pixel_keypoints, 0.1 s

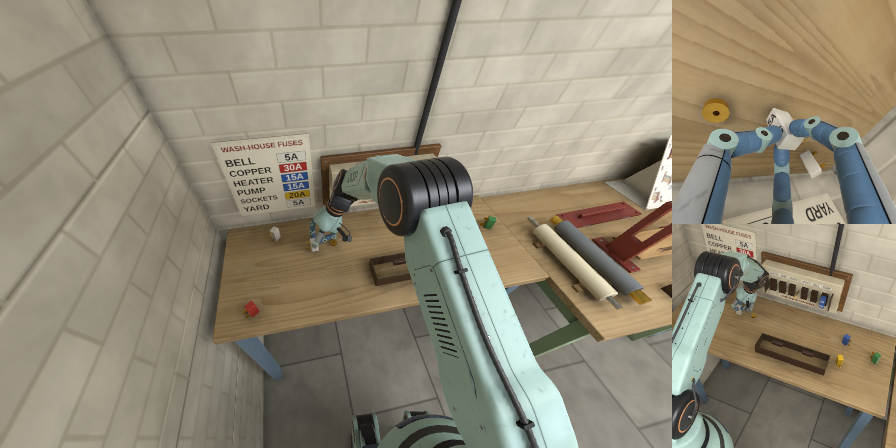R -68 58 831, -42 66 62, -89 -15 -43, 13, tips 0 -11 142, 16 6 144, -15 5 145. Base. Head -3 48. Camera 1535, 0 -67 -75

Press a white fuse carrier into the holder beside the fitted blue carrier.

R496478465488516472476513468t500519488i466484473m534484472 B500500500
